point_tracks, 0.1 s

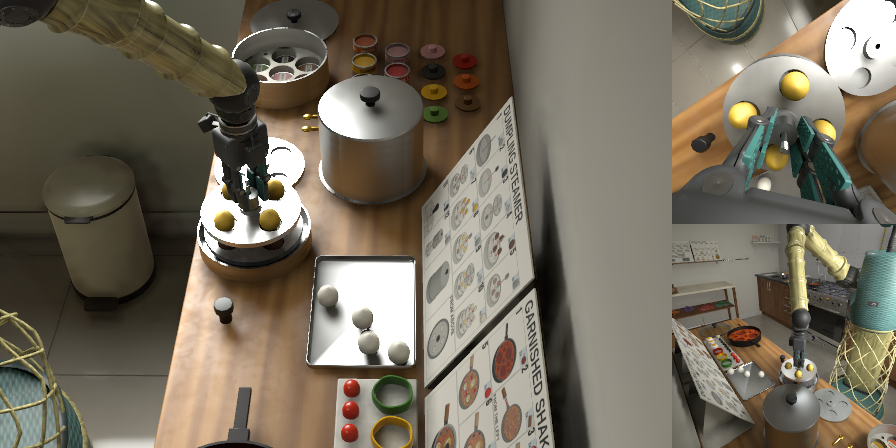R -155 -58 1821, 5 71 70, 78 -47 42, 29. Camera 1348, -5 -72 -70
0: (239.6, 138.1, 1.737)
1: (235.9, 196.6, 1.811)
2: (258.4, 184.1, 1.831)

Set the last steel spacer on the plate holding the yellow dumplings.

0: (240.0, 138.1, 1.736)
1: (242.9, 193.2, 1.816)
2: (252.2, 188.0, 1.824)
